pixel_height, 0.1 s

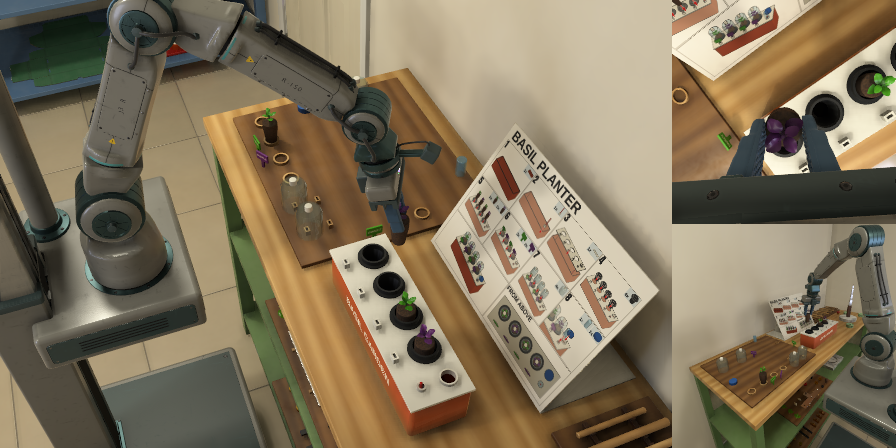R 93 964 926, 26 97 -3, -16 1 -99, 32. Base. Camera 1174, -1 73 69, 100 1 0

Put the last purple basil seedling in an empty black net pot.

R391242192500500500497 B500500500
